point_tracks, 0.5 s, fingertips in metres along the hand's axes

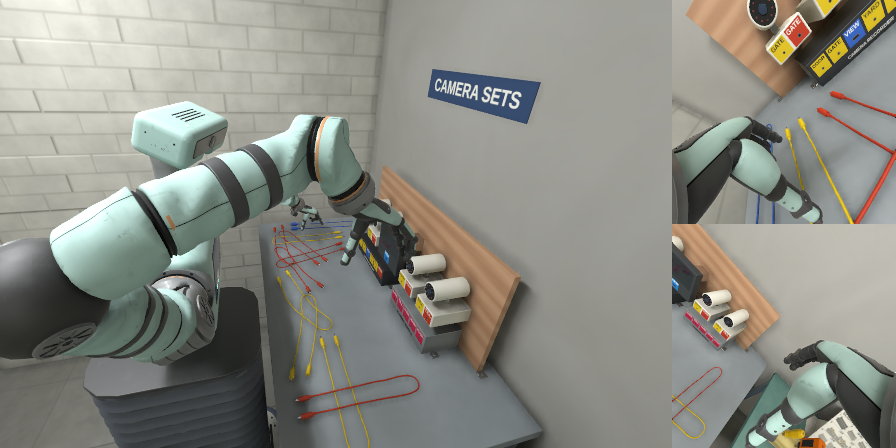R 63 51 494, -5 87 48, 96 -9 25, 81, tips 13 -10 103, 18 89 104, 3 90 105. L -107 8 1424, 4 85 53, -90 26 -35, 60, tips 13 11 103, 13 -88 104, 5 -37 63. Base. Camera 779, 5 -87 -48
0: (384.2, 184.0, 0.436)
1: (344.4, 258.8, 0.481)
2: (403.9, 251.6, 0.506)
3 thumb: (0.013, -0.010, 0.103)
4 index: (0.018, 0.089, 0.104)
5 middle: (0.003, 0.090, 0.105)
10: (309.4, 201.4, 1.360)
11: (303.4, 227.0, 1.410)
12: (319.7, 222.4, 1.438)
13 thumb: (0.013, 0.011, 0.103)
14 index: (0.013, -0.088, 0.104)
15 middle: (0.005, -0.037, 0.063)
base: (0.000, 0.000, 0.000)

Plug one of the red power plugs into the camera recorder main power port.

0: (383.9, 184.1, 0.435)
1: (344.2, 258.9, 0.481)
2: (403.7, 251.7, 0.506)
10: (291.5, 199.2, 1.398)
11: (283.4, 218.7, 1.477)
12: (299.9, 215.7, 1.499)
13 thumb: (0.013, 0.010, 0.103)
14 index: (0.014, -0.089, 0.104)
15 middle: (0.005, -0.037, 0.062)
